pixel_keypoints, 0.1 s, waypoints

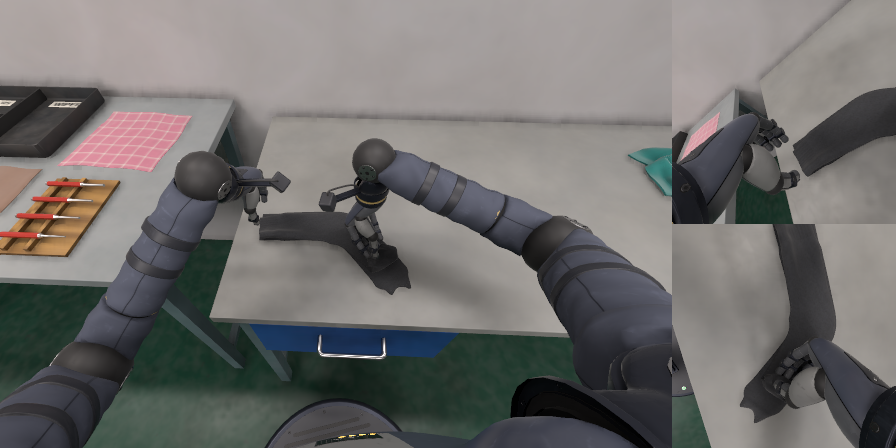R 79 63 633, 40 87 29, -48 -8 87, 8, tips 16 38 123, 22 60 126, 5 62 125, -13 63 122, -30 65 111. L -167 -34 629, 0 59 81, -3 81 -59, 46, tips 15 -16 124, 21 -77 125, 4 -78 126, -12 -78 122, -28 -80 110. Base. Head -12 52. Camera 1373, 0 -62 -79

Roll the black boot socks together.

R513465496543542472526536520t499477501i499516499m499514500r500512499l501510499 L408414500419495498425456503t500501500i500500500m500499500r500500500l500500500 B500500501 E500500
